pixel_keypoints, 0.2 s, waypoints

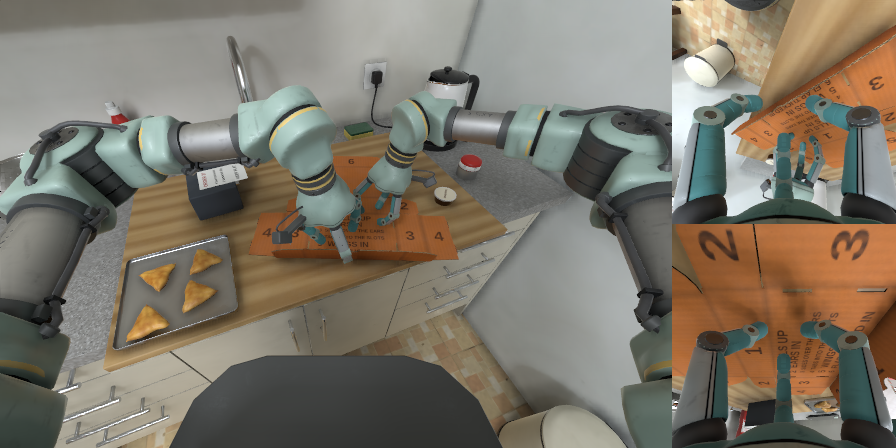R 93 -31 660, -22 66 71, -51 54 -66, 44, tips 0 -30 147, 26 15 146, -26 15 147. L 6 29 507, 22 60 77, -95 -3 30, 56, tips 0 36 146, 31 -18 146, -31 -18 147. Base. Head 0 47. Camera 526, 0 -68 -73

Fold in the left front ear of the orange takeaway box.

R554432525540480518531498526t500500500i499499500m501500500 L436466522452535505490519505t500500500i500500500m500500500 B500500500 E499500
